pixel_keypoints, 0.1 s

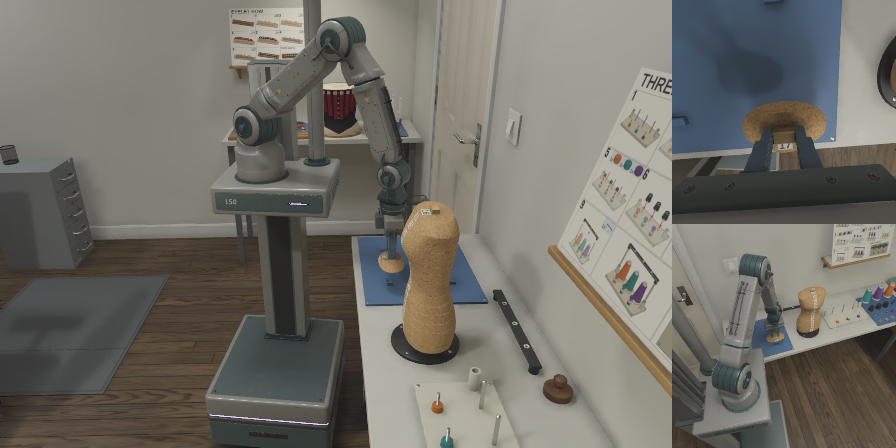R 150 76 1347, 1 91 42, 1 42 -91, 27. Base. Camera 740, -2 -91 -42

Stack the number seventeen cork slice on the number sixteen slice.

R556451481554509480555518485 B500500500
